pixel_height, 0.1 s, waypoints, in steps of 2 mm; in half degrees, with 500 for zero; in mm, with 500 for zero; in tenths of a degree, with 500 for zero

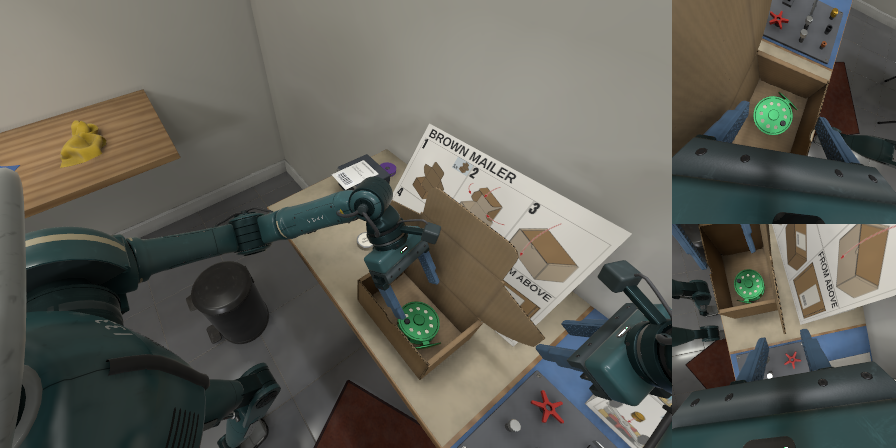R 294 452 147, -13 90 41, 82 -14 55, 45. L 126 542 265, 41 79 -46, -73 -2 -68, 93. Base. Camera 1502, -4 77 63, 100 5 0

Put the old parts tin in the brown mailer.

R561339525 L399275492500465506500 B500500500
